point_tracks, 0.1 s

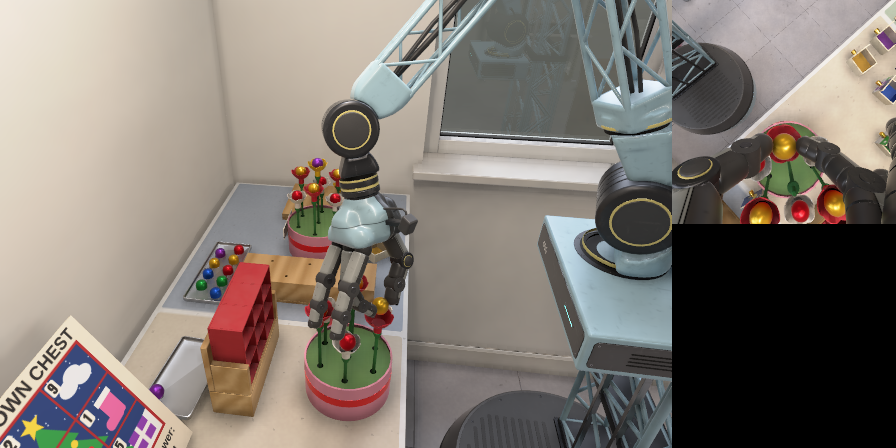R 72 120 797, 19 94 27, -80 31 -52, 23, tips 0 -24 176, 30 109 169, 0 22 178, -30 109 169. Base. Camera 786, 0 -84 -54
0: (366.5, 227.6, 0.764)
1: (388.9, 292.2, 0.808)
2: (369.1, 302.4, 0.785)
3: (0.000, -0.024, 0.176)
4: (0.030, 0.109, 0.169)
5: (0.000, 0.022, 0.178)
6: (-0.030, 0.109, 0.169)
base: (0.000, 0.000, 0.000)

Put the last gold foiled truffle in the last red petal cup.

0: (366.5, 233.5, 0.771)
1: (384.6, 299.1, 0.811)
2: (371.9, 305.7, 0.796)
3: (0.000, -0.022, 0.176)
4: (0.030, 0.110, 0.169)
5: (0.000, 0.020, 0.178)
6: (-0.030, 0.110, 0.168)
